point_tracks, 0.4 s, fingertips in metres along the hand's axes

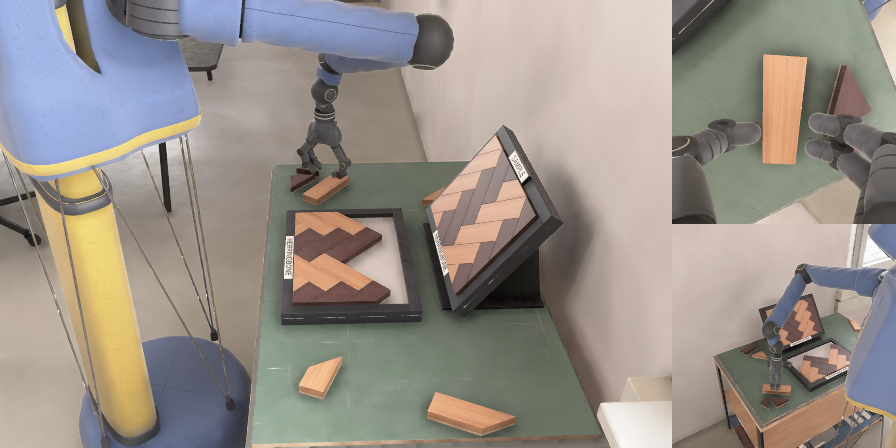R -32 -152 2065, 0 83 56, -80 -33 49, 48, tips 0 -36 158, 15 35 160, -15 35 160. Base. Camera 1094, 0 -83 -55
0: (324.0, 136.0, 1.998)
1: (333.3, 175.5, 2.048)
2: (315.3, 168.8, 2.082)
3 thumb: (0.000, -0.036, 0.158)
4 index: (0.015, 0.035, 0.160)
5 middle: (-0.015, 0.035, 0.160)
base: (0.000, 0.000, 0.000)

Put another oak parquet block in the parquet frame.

0: (325.4, 146.0, 2.015)
1: (334.7, 184.9, 2.065)
2: (316.7, 178.0, 2.099)
